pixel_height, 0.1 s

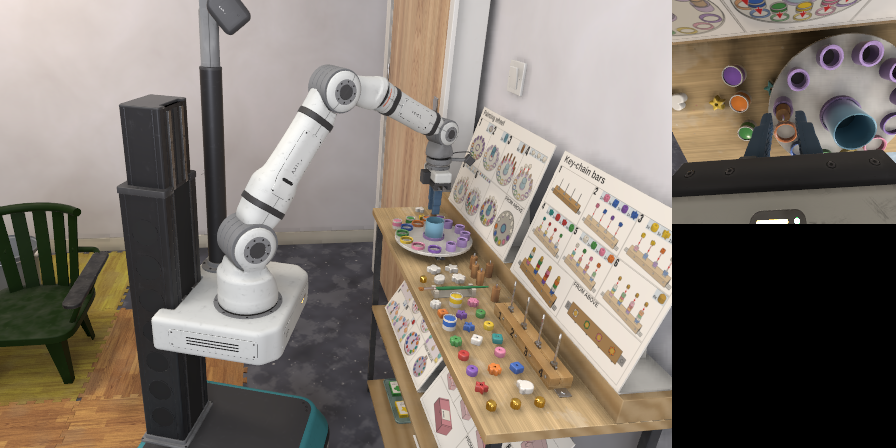R 295 571 1413, 0 100 0, 13 0 -99, 26. Base. Camera 655, 1 41 91, 100 -2 0

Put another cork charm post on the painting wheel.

R437204101500500499504 B500500500
